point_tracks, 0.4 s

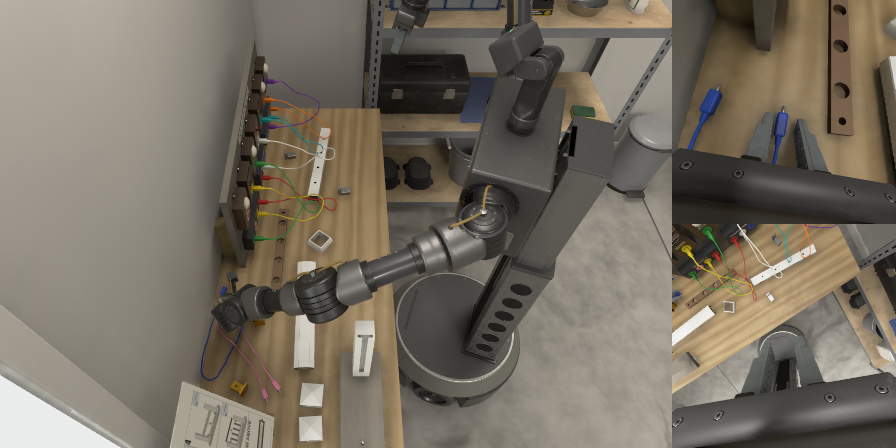R 160 -464 1263, -19 51 84, 35 -76 55, 26. L -256 215 1456, 7 -7 99, 100 7 -6, 26. Base. Camera 2101, 0 -59 -81
0: (411.9, 1.7, 1.163)
1: (394.4, 48.2, 1.250)
2: (399.3, 38.3, 1.275)
10: (238.1, 305.0, 1.336)
11: (256.5, 296.0, 1.454)
12: (241.2, 294.7, 1.457)
base: (0.000, 0.000, 0.000)

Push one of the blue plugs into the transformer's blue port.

0: (412.1, 1.8, 1.162)
1: (394.5, 48.3, 1.250)
2: (399.4, 38.4, 1.275)
10: (238.3, 305.1, 1.337)
11: (252.3, 295.7, 1.456)
12: (245.5, 295.2, 1.458)
